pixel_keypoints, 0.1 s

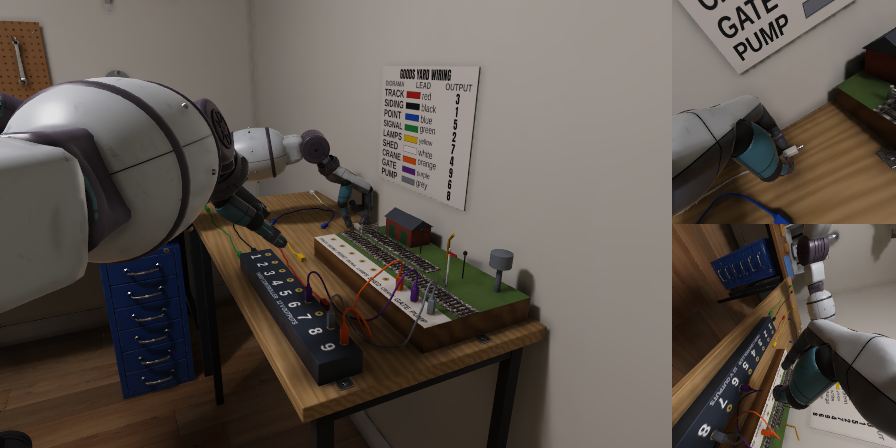R -109 15 747, 60 61 52, -44 -30 85, 17, tips 21 32 153, 23 84 155, 9 54 93. L 59 -10 1313, 2 97 25, -92 12 -37, 9, tips 21 -36 154, 24 -78 155, 8 -54 93. Base. Camera 445, 1 -94 -33

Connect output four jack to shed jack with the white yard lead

R384443501439518498431506504t500500500i499500500m500500500 L518436501515496502522496500t500494500i500504501m500500500 B500500500
